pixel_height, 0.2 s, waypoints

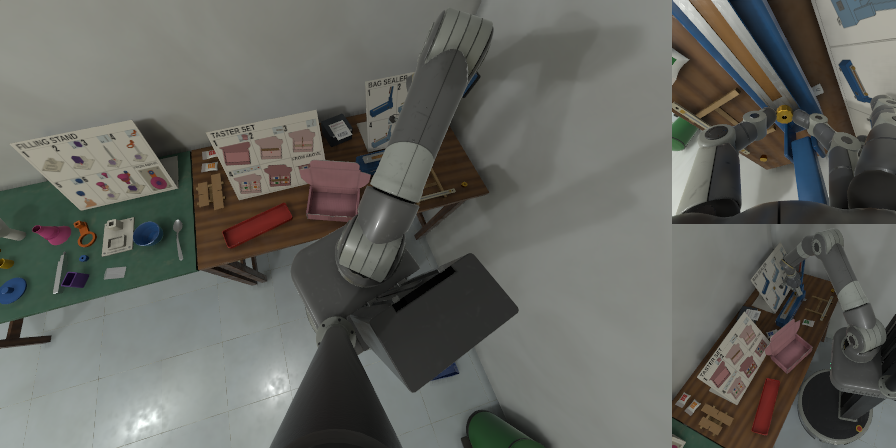R 341 809 693, 20 98 -7, 32 0 95, 20, tips 0 -22 175, 30 113 166, 0 21 177, -30 114 166. Camera 913, 0 93 36, 100 0 0

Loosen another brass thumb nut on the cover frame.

R411145104500447500485t500509497i500492505m500485495r500495503
